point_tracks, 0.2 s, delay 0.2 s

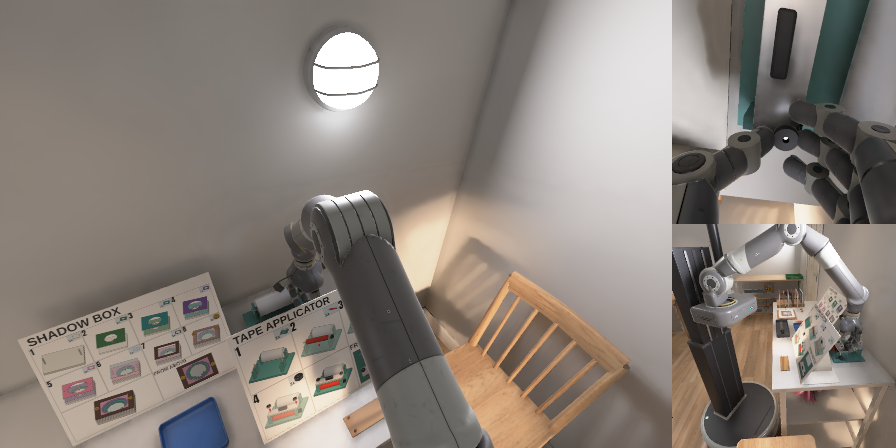R -86 243 1025, -1 77 64, -57 -53 63, 20, tips 0 -21 175, 30 13 176, 0 22 179, -30 11 176. Base. Camera 938, 0 -77 -64
0: (305.4, 275.2, 0.949)
1: (310.8, 305.2, 1.013)
2: (304.2, 296.6, 1.038)
3: (0.000, -0.021, 0.175)
4: (0.030, 0.013, 0.176)
5: (0.000, 0.022, 0.179)
6: (-0.030, 0.011, 0.176)
base: (0.000, 0.000, 0.000)

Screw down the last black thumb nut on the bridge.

0: (304.6, 275.5, 0.948)
1: (305.2, 304.2, 1.016)
2: (308.4, 297.9, 1.034)
3: (0.000, -0.009, 0.171)
5: (0.000, 0.009, 0.174)
6: (-0.030, 0.012, 0.176)
